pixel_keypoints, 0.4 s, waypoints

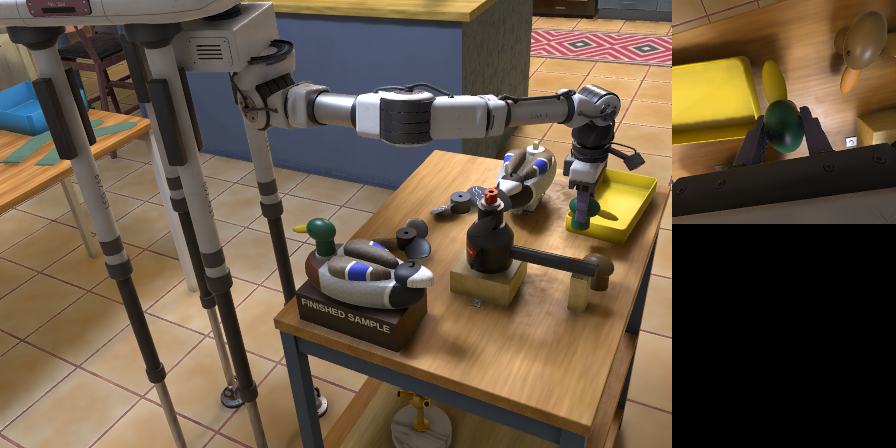R 500 -28 1297, 11 84 53, -52 50 -69, 38. Base. Camera 1635, -11 -84 -53

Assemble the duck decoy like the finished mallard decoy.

R736321528727395527735410527 B500500500
